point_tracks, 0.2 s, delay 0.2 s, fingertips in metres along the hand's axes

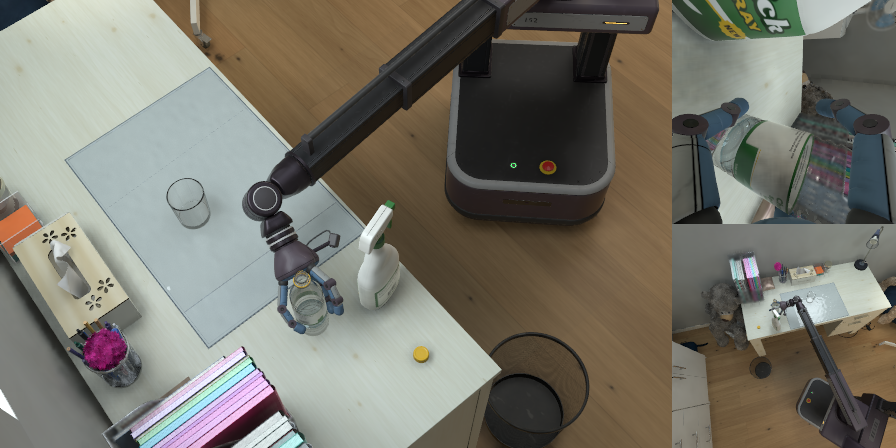R -26 174 1582, 47 88 -1, -30 15 -94, 84, tips 0 -53 146, 43 24 147, -42 24 147. Camera 2296, -8 -49 -87
0: (292.0, 258.3, 1.583)
1: (329.8, 306.6, 1.631)
2: (312.8, 320.4, 1.533)
3 thumb: (0.000, -0.053, 0.146)
4 index: (0.043, 0.024, 0.147)
5 middle: (-0.042, 0.024, 0.147)

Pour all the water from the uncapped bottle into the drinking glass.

0: (291.9, 258.3, 1.583)
1: (328.6, 307.4, 1.624)
2: (313.9, 319.4, 1.540)
3 thumb: (0.000, -0.044, 0.146)
4 index: (0.036, 0.021, 0.147)
5 middle: (-0.035, 0.020, 0.147)
